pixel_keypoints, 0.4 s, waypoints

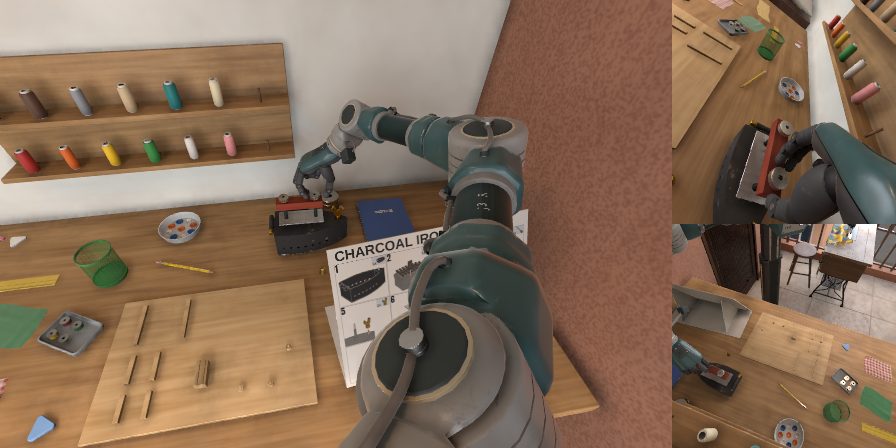R -52 -80 826, 1 71 70, -100 -6 7, 34, tips 15 22 124, 23 72 125, 7 72 125, -10 40 66, -22 39 59. Base. Head -60 45. Camera 704, 0 -71 -71

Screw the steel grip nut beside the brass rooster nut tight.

R475391501486448511470454492t500499500i500500500m500500500r500500500l501500499 B500500500
